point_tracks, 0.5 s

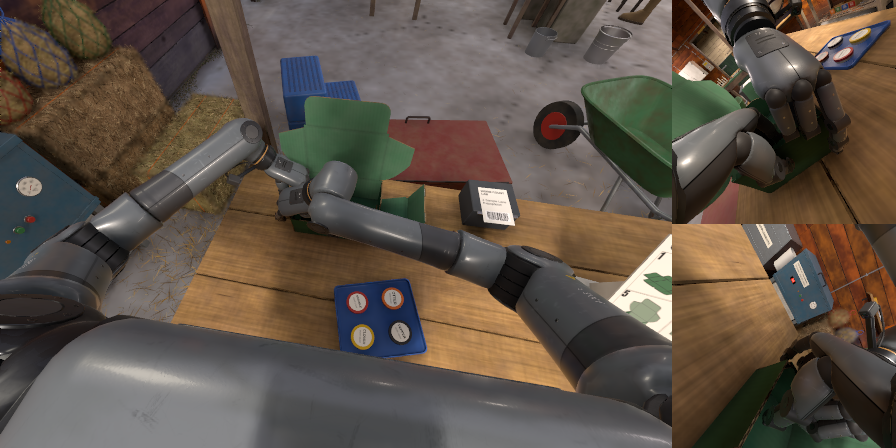R -97 -25 688, 4 19 98, -100 -2 4, 48, tips 17 2 124, 28 91 125, 6 43 72, -13 41 67. L -102 -70 724, 10 52 85, -98 -9 17, 3, tips 18 -38 122, 24 -58 124, 6 -58 123, -14 -43 56. Base. Head 9 59. Camera 636, 0 -52 -85
0: (288.6, 201.6, 0.570)
1: (311.1, 214.0, 0.687)
2: (285.6, 213.6, 0.690)
3: (0.017, 0.002, 0.124)
4: (0.028, 0.091, 0.125)
5: (0.006, 0.043, 0.072)
6: (-0.013, 0.041, 0.067)
10: (287.2, 168.0, 0.622)
11: (294.3, 197.6, 0.726)
12: (302.2, 198.2, 0.722)
13: (0.018, -0.038, 0.122)
14: (0.024, -0.058, 0.124)
15: (0.006, -0.058, 0.123)
16: (-0.014, -0.043, 0.056)
base: (0.000, 0.000, 0.000)
head: (0.153, 1.030)

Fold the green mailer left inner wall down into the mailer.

0: (298.0, 206.8, 0.587)
1: (312.4, 218.4, 0.708)
2: (286.9, 216.0, 0.702)
3: (0.017, 0.002, 0.123)
4: (0.027, 0.090, 0.126)
5: (0.006, 0.045, 0.081)
10: (292.2, 172.1, 0.635)
11: (295.1, 200.9, 0.739)
12: (302.1, 201.9, 0.736)
13: (0.021, -0.066, 0.109)
14: (0.024, -0.043, 0.118)
15: (0.006, -0.045, 0.118)
